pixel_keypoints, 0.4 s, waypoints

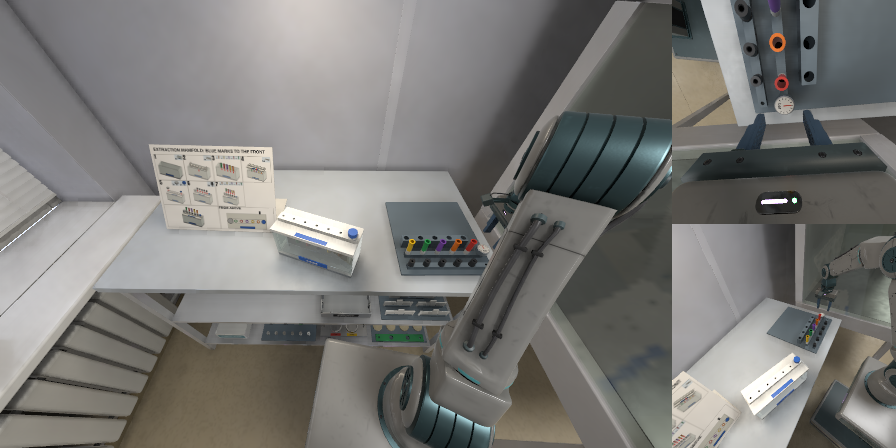R 476 40 678, 0 67 74, 0 -74 67, 54. Base. Camera 641, 0 -68 -74

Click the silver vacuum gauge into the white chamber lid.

R666498574651550565640522562 B500500500
